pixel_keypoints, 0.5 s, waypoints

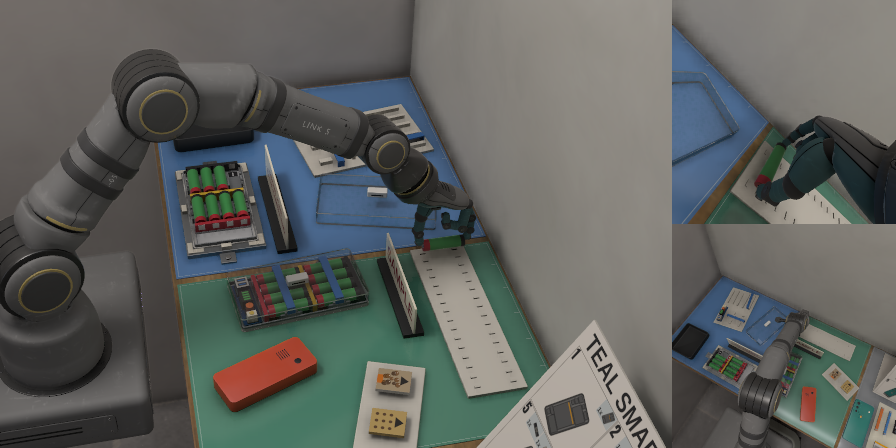R 157 17 1504, -1 75 66, 98 -11 15, 40, tips 12 3 104, 13 74 105, 6 37 55. Base. Camera 1043, 1 -75 -66

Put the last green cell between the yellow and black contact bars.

R553339495538449492562433499t500507500i500493500m500501499 B500500500
